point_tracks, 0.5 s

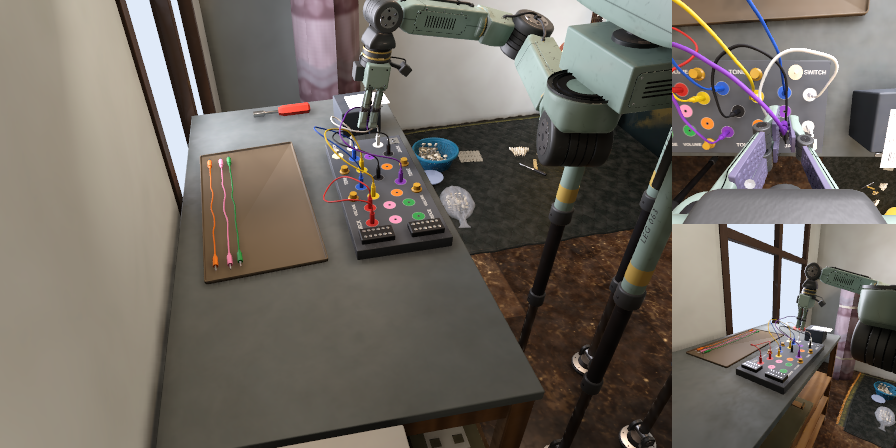R 74 -251 1251, -10 79 61, -16 -61 77, 10. Base. Camera 728, -5 -78 -63
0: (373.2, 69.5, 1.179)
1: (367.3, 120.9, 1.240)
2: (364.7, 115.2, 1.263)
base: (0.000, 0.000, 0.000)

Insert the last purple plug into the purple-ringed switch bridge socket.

0: (375.4, 90.0, 1.211)
1: (368.3, 138.6, 1.273)
2: (366.2, 133.6, 1.293)
